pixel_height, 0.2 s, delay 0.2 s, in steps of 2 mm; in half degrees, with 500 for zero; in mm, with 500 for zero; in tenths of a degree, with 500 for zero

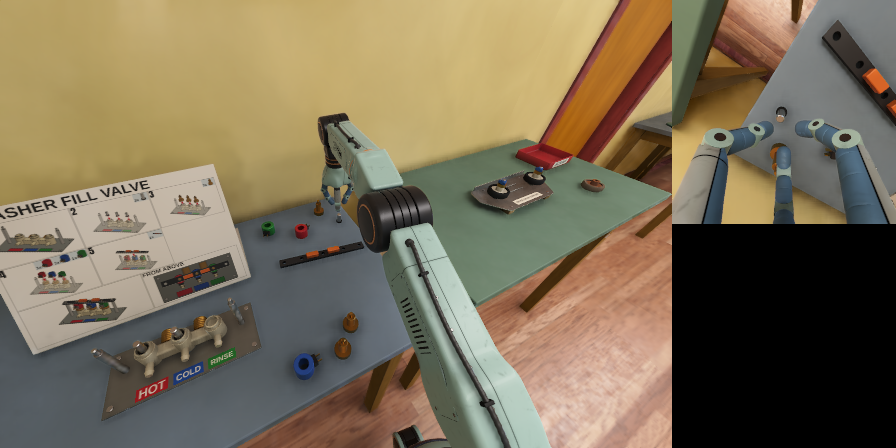R 7 492 658, 5 100 4, -86 6 -50, 29, tips 0 -22 146, 20 12 146, -20 11 147. Base. Camera 1516, 0 67 75, 100 0 0

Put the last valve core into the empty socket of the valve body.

R339203507501500500500t500500500i500500500m500500500
